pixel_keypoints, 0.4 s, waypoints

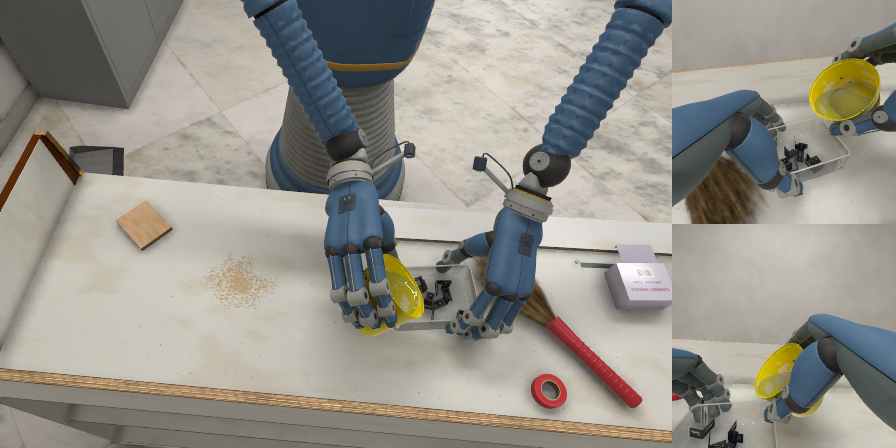R 98 133 864, 35 91 22, -29 33 -90, 115, tips 26 -3 198, 36 138 200, 7 137 199, -22 135 194. L 239 148 972, -49 53 69, -6 -81 58, 115, tips 26 -1 199, 37 -142 200, 7 -141 199, -22 -140 193. Camera 936, 5 -51 -86

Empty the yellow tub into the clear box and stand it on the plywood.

R539515498558586494552628504t500520502i500486500m500492499r500496500 L656564500609568496620646504t499478501i500511500m500506499r500504500
